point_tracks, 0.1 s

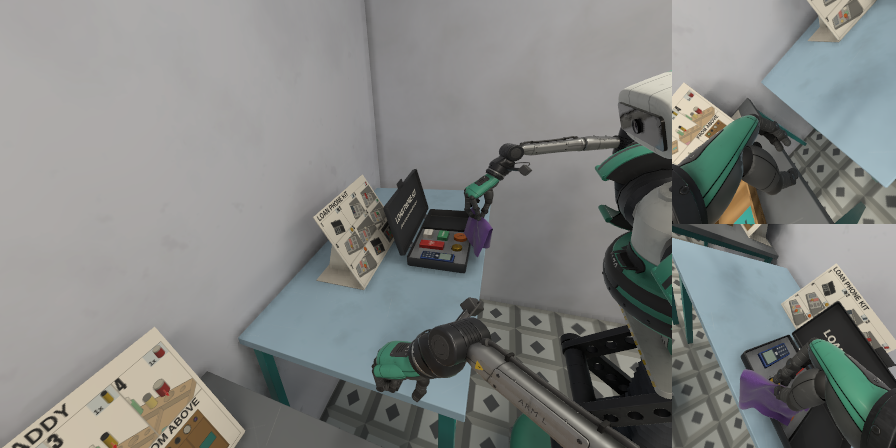R 476 -26 1024, 17 88 45, -98 19 -1, 1, tips 13 33 124, 22 47 125, 6 51 126, -10 43 56, -22 42 50. L 125 303 568, 15 89 43, 74 19 -64, 34, tips 15 -22 124, 24 -72 126, 6 -71 125, -10 -40 66, -21 -39 59. Base. Camera 669, -15 -89 -44
0: (478.7, 181.5, 0.971)
1: (480.3, 214.6, 1.024)
2: (474.2, 215.8, 1.024)
3: (0.013, 0.033, 0.124)
4: (0.022, 0.047, 0.125)
5: (0.006, 0.051, 0.126)
6: (-0.010, 0.043, 0.056)
7: (-0.022, 0.042, 0.050)
10: (398.9, 339.0, 0.517)
11: (415.9, 394.1, 0.551)
12: (389.9, 378.5, 0.586)
13: (0.015, -0.022, 0.124)
14: (0.024, -0.072, 0.126)
15: (0.006, -0.071, 0.125)
16: (-0.010, -0.040, 0.066)
17: (-0.021, -0.039, 0.059)
base: (0.000, 0.000, 0.000)

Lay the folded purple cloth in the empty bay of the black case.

0: (483.5, 176.2, 1.011)
1: (485.0, 208.5, 1.062)
2: (479.0, 209.3, 1.065)
3: (0.016, 0.047, 0.121)
4: (0.022, 0.045, 0.124)
5: (0.005, 0.044, 0.122)
6: (-0.011, 0.043, 0.056)
7: (-0.021, 0.041, 0.051)
10: (398.6, 338.8, 0.517)
11: (415.8, 394.0, 0.550)
12: (389.7, 378.2, 0.586)
15: (0.006, -0.072, 0.125)
16: (-0.010, -0.040, 0.065)
